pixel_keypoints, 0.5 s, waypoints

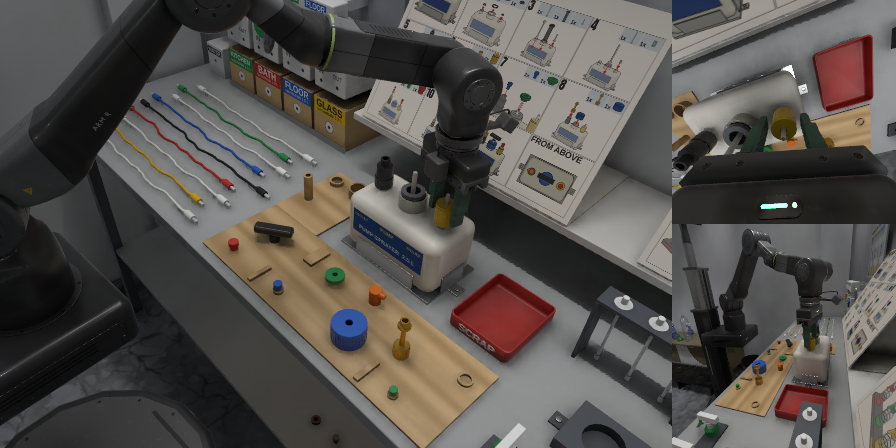R 181 -24 924, -1 76 65, 48 57 -67, 46. Base. Camera 1510, 1 -76 -65

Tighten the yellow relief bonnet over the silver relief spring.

R619384500594464496623491505
